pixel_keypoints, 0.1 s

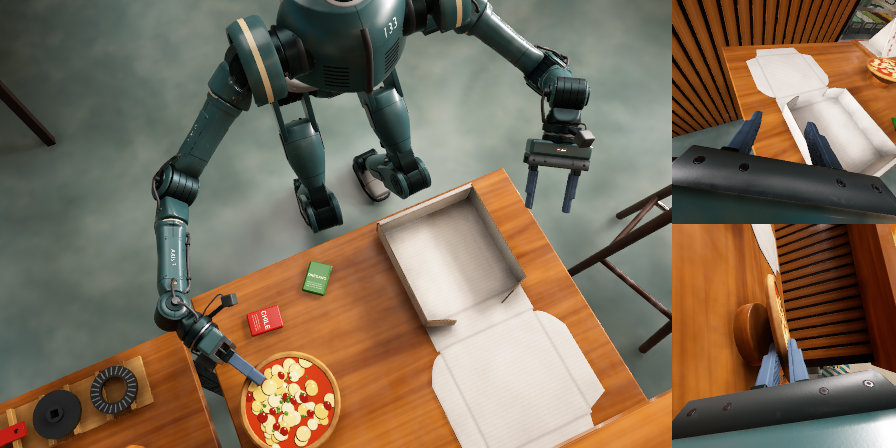R -148 291 1091, 80 59 -9, 9 -28 -96, 12. L 410 -38 1116, -10 97 20, -99 -12 8, 60. Base. Camera 1189, -3 -38 -92

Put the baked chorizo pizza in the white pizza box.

R372668498423726495422725499 L721377500
